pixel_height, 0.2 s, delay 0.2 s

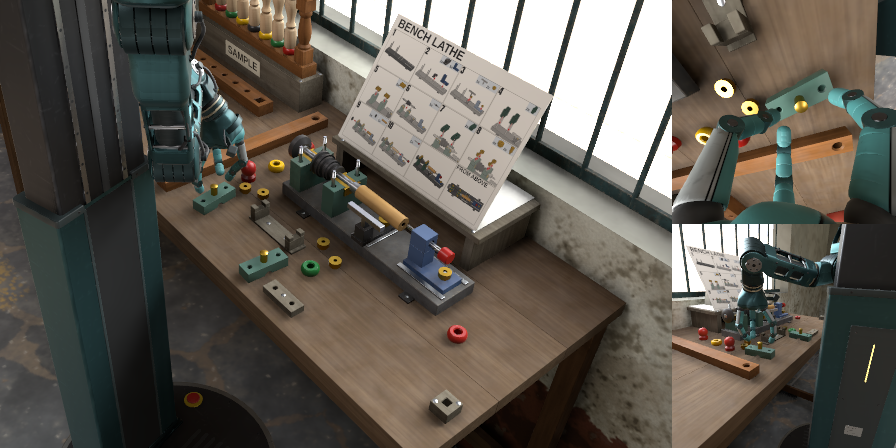R -177 1029 1399, 1 100 0, -99 0 16, 47, tips 0 -14 152, 56 33 152, -14 8 152. Base. Camera 1093, 5 64 77, 100 -7 0

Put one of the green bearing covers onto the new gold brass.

R220174062500500501500t500500500i500500500m499500501 B500500500
